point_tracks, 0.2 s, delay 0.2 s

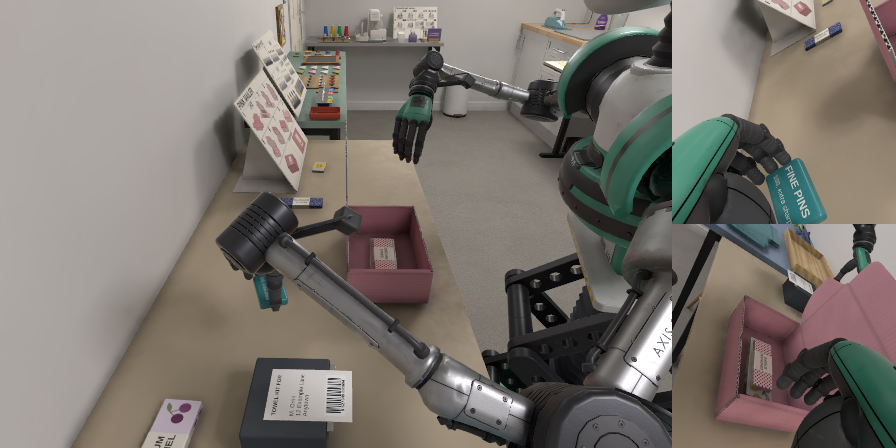R 193 -167 944, -5 92 39, -35 35 -87, 55, tips 15 12 125, 21 82 126, 4 82 125, -12 82 122, -27 84 110. L -98 90 586, -1 77 64, 33 61 -72, 55, tips 15 -12 125, 21 -82 125, 4 -82 125, -12 -77 121, -28 -90 109. Base. Camera 560, 0 -84 -55
0: (422.2, 101.5, 0.897)
1: (417.8, 150.5, 0.977)
2: (412.5, 156.7, 0.911)
3: (0.015, 0.012, 0.125)
4: (0.021, 0.082, 0.126)
5: (0.004, 0.082, 0.125)
6: (-0.012, 0.082, 0.122)
7: (-0.027, 0.084, 0.110)
10: (260.2, 221.9, 0.509)
11: (274.6, 302.7, 0.559)
12: (264.1, 266.2, 0.613)
13: (0.015, -0.012, 0.125)
14: (0.021, -0.082, 0.125)
15: (0.004, -0.082, 0.125)
16: (-0.012, -0.077, 0.121)
17: (-0.028, -0.090, 0.109)
base: (0.000, 0.000, 0.000)

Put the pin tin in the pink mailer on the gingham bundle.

3: (0.015, 0.011, 0.125)
4: (0.021, 0.081, 0.126)
6: (-0.012, 0.083, 0.122)
7: (-0.027, 0.084, 0.109)
10: (317.9, 224.1, 0.481)
11: (322.2, 304.4, 0.538)
12: (321.6, 271.1, 0.583)
13: (0.016, -0.029, 0.123)
14: (0.021, -0.072, 0.124)
15: (0.004, -0.076, 0.124)
